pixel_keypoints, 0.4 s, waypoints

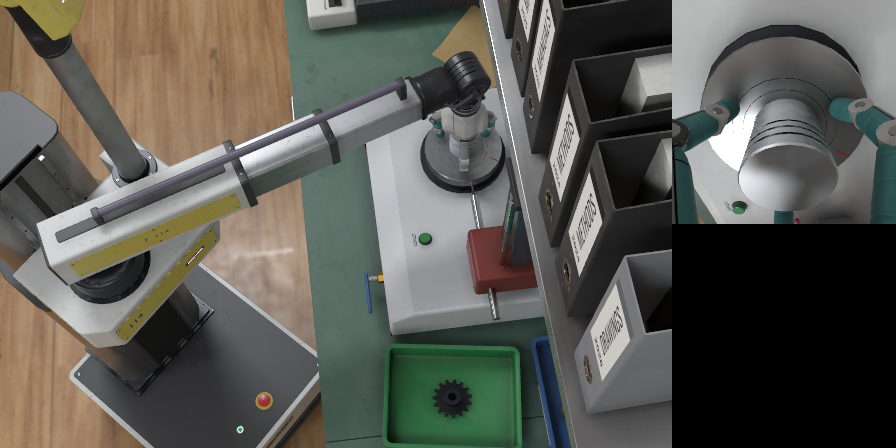R 263 -167 1879, 10 41 91, 85 44 -30, 88, tips 0 -52 147, 45 27 147, -45 26 147. Camera 2646, -9 -41 -91

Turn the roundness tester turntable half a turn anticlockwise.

R629334501598383494653375508t500500500i498497502m498503502
